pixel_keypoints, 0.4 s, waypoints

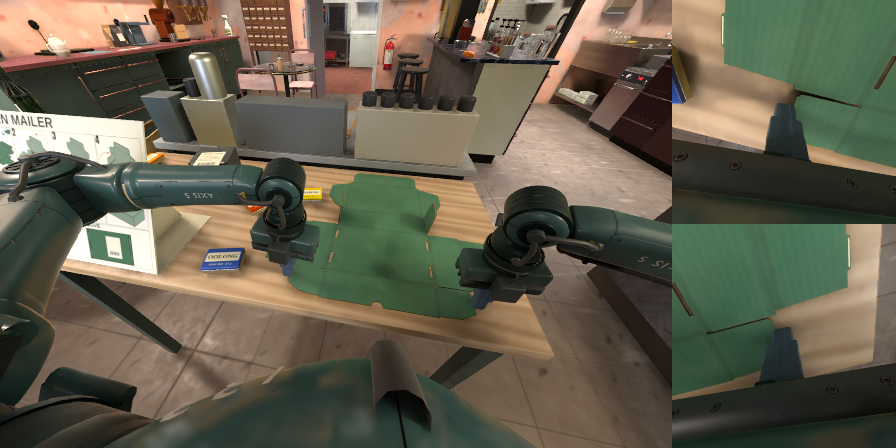R 267 145 419, 9 74 67, 98 7 -21, 0. L -99 94 465, -11 72 68, 98 20 -6, 0. Base. Head 11 43. Camera 404, 0 -73 -68

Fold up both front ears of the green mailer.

R665555505631613505643615505 L447486439463557444450554450 B500500500
